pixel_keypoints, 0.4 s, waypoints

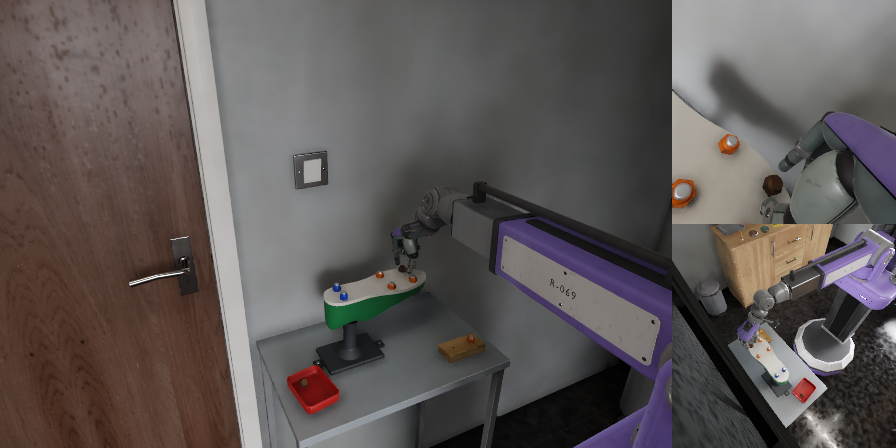R 171 103 1099, 2 92 39, -48 -33 81, 14, tips 15 25 122, 15 71 123, 6 36 86, -8 32 79, -18 32 70. Base. Camera 755, -2 -91 -41

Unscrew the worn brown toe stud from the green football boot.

R567495499562565497566554504t500500500i500499500m500501500r500500500l500500501 B500500500
